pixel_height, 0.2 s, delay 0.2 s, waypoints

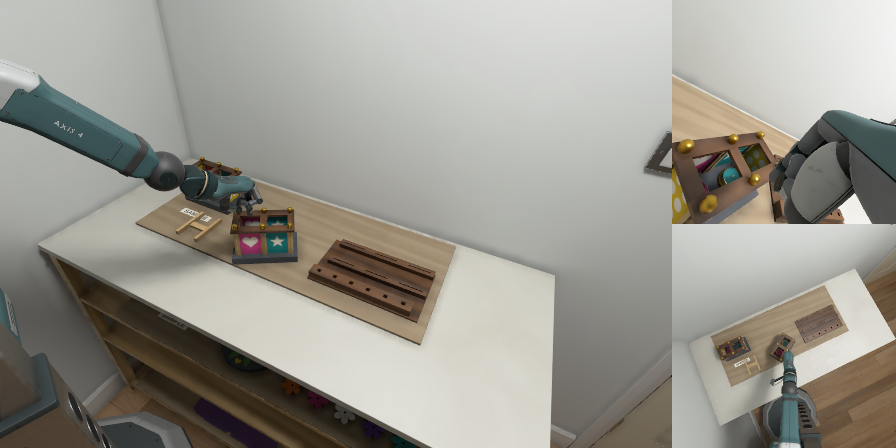R -190 540 723, 21 97 15, 79 -26 55, 0, tips 21 44 80, 17 48 125, 6 44 75. Base. Camera 724, 3 62 79, 100 -4 0

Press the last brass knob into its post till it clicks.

R217210216500500501500t501500501i500501500m500500500 B500500500
